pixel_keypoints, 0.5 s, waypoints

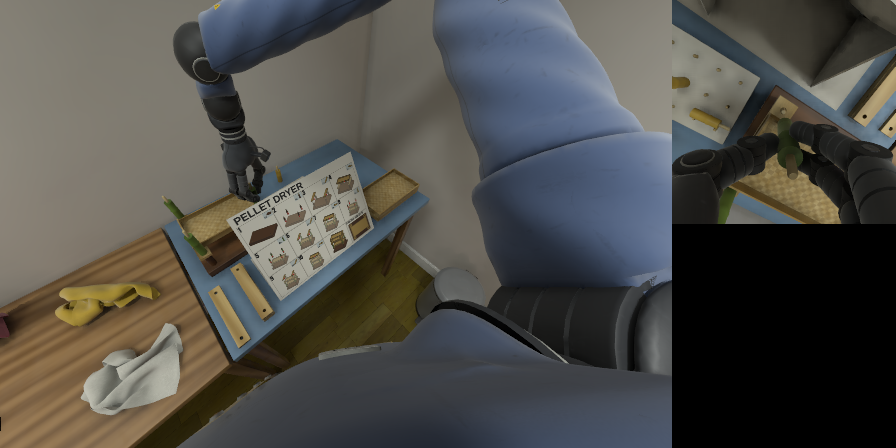R -253 -99 691, -1 64 77, -31 73 -61, 8, tips 0 -15 176, 15 15 177, -15 16 178. Base. Camera 1478, 0 -60 -80

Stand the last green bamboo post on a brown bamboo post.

R410403504423449499420455507t500519492i500486495m500483493
